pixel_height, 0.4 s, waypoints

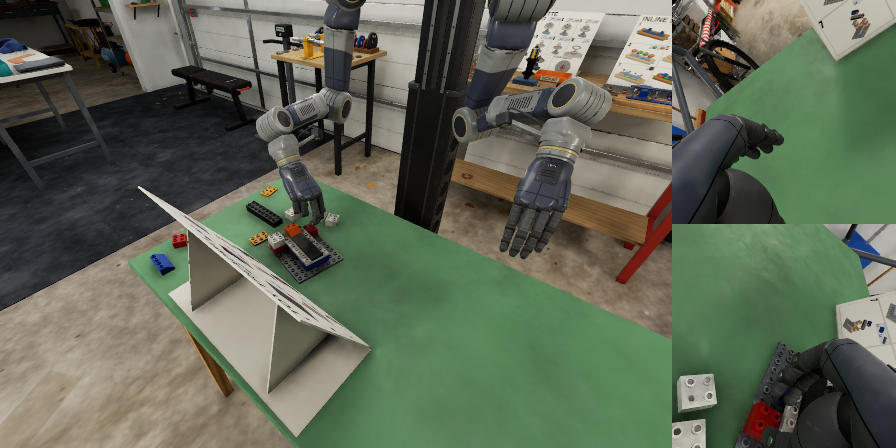R -77 499 646, -1 100 -1, 58 0 -82, 27, tips 15 26 124, 24 68 125, 6 68 126, -10 40 66, -21 39 60. L 332 398 461, 0 100 0, 56 0 83, 96, tips 15 12 123, 21 -106 124, 4 -106 125, -13 -107 122, -28 -104 102. Base. Camera 563, -1 63 77, 100 2 0

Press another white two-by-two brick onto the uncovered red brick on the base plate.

R314205066500556500532t500484500i500516500m500516500r500500500l500501500 L514228165 B500500500
